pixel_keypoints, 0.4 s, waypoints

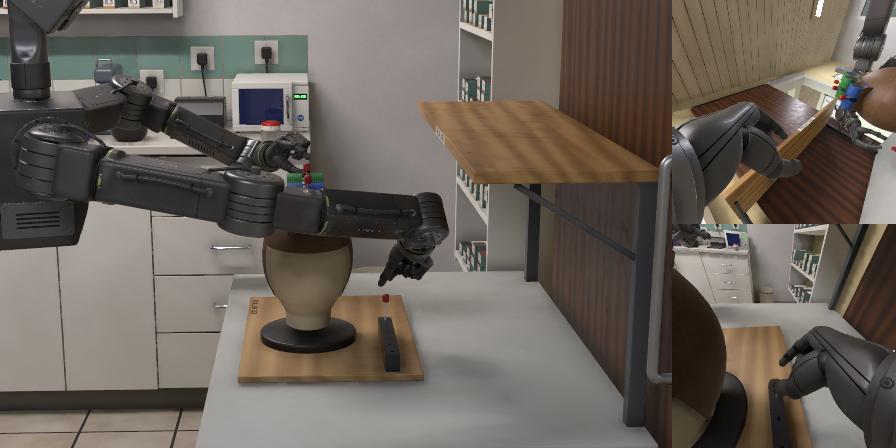R 91 94 1963, -51 74 45, 47 -20 86, 12, tips 13 22 105, 13 57 106, 5 37 62, -8 34 55, -18 33 50. L -61 -118 2236, 72 48 -50, -2 74 67, 21, tips 12 -16 105, 12 -62 105, 6 -37 62, -8 -34 56, -18 -33 50. Camera 661, 0 -97 -23

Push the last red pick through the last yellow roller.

R587529504547606505553600503t500500500i499500500m500500500r500500499l500500499 L428371500469424501469397499t500500500i500500500m500500500r500500500l500500500
